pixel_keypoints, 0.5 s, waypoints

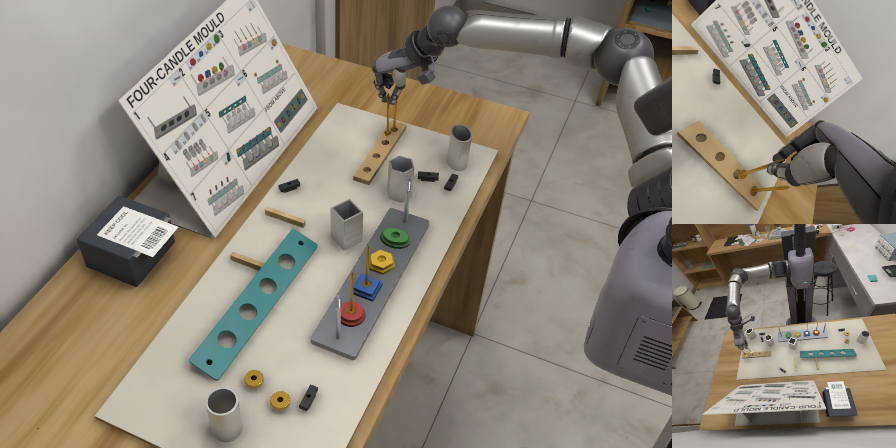R 100 -241 1520, 0 69 72, -90 -32 30, 0, tips 13 32 105, 13 46 106, 6 37 61, -8 34 54. Base. Camera 1063, 0 -69 -72

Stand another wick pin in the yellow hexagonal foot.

R554224478t500503499i500497499m500500500r500500500 B500500500
